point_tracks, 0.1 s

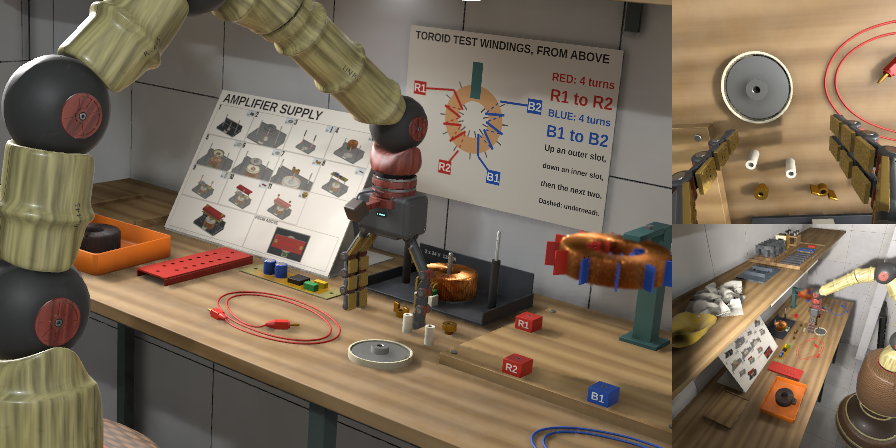R 74 127 1646, -5 96 26, -76 -21 62, 106. Base. Camera 585, 6 -97 -25
0: (390.4, 230.7, 1.615)
1: (419.7, 320.4, 1.607)
2: (352.5, 298.7, 1.685)
base: (0.000, 0.000, 0.000)

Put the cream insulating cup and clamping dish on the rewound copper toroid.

0: (385.9, 247.0, 1.575)
1: (415.6, 339.2, 1.566)
2: (346.9, 316.3, 1.644)
